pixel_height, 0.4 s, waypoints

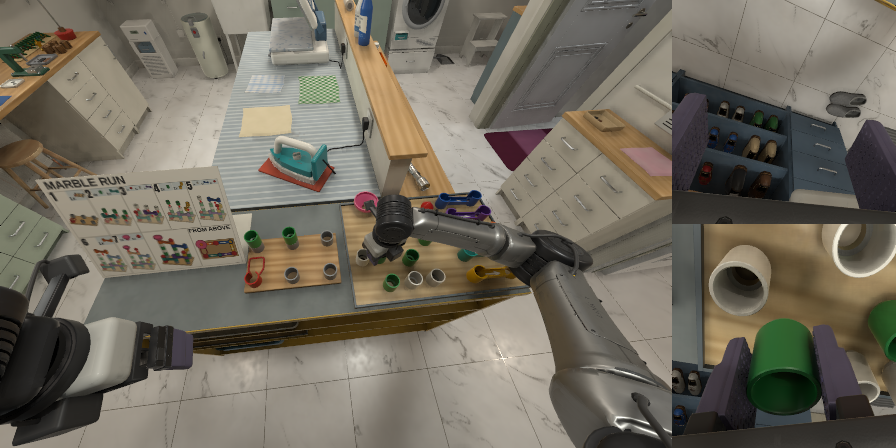R 119 553 258, 0 100 0, 87 0 50, 39. L -238 318 0, 0 100 0, 95 0 31, 94. Base. Head -18 57. Camera 657, 0 84 54, 100 0 0

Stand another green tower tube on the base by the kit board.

R347256111500554500490 L136366339 B500500500
